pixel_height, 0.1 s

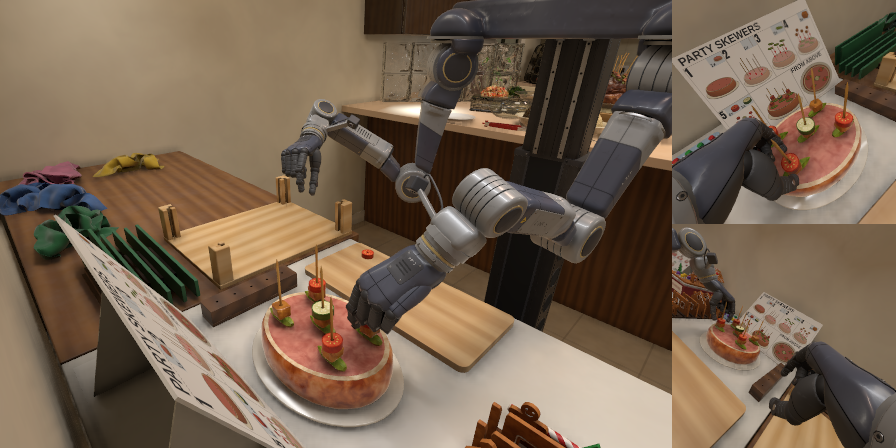R -65 305 840, 2 87 -49, -41 -44 -80, 22, tips 15 21 124, 16 73 126, 6 44 74, -10 40 66, -21 39 60. L 57 374 467, -14 95 28, 88 0 47, 22, tips 15 -21 125, 15 -72 126, 7 -43 71, -10 -40 63, -21 -39 57. Base. Camera 489, 0 43 90, 100 -1 0

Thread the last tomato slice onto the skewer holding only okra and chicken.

R306187183500500500499t500500500i500500500m500500500r500500500l500500500 L371315115500500500500t500500500i500500499m499500504r500500503l500500502 B500500500
